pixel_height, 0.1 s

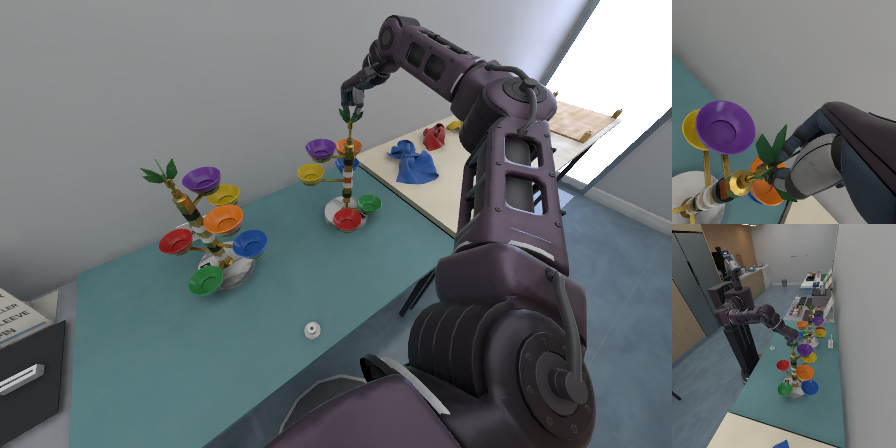R 39 268 609, -2 100 2, -69 -3 72, 2, tips 13 28 104, 13 48 105, 5 38 53, -8 35 48, -18 35 43. Base. Head -36 49. Camera 658, 0 76 65, 100 0 0

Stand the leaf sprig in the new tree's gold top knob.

R350116387500500500498t502514495i502487495m500500500r500500500l500500500 B500500500 E500500
